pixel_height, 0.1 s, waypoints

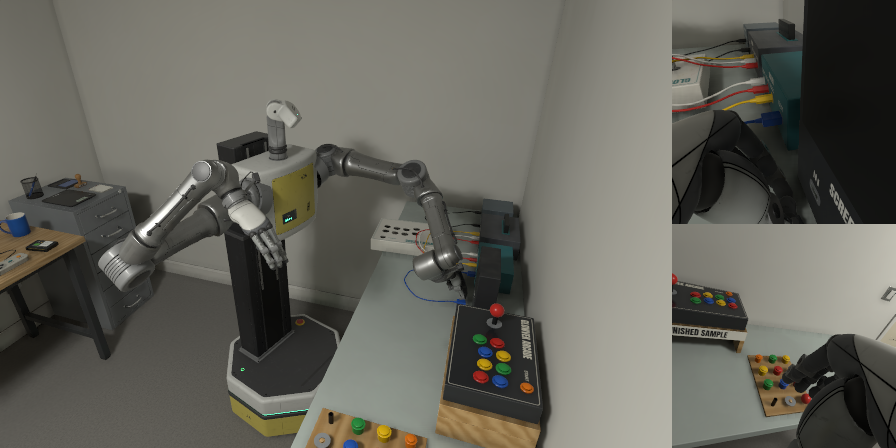R -175 571 933, 25 97 3, 55 -12 -83, 104, tips 9 -10 133, 25 112 135, 7 113 135, -11 113 131. L 423 872 1138, 52 84 -16, -30 1 -95, 0, tips 19 -44 122, 20 -57 124, 7 -47 74, -11 -45 65. Base. Camera 904, -1 47 88, 100 1 0

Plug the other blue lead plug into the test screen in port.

R270251333501499499500t500500500 L461292038499500501501t499508500i499491500m500500502r500501504 B500500500
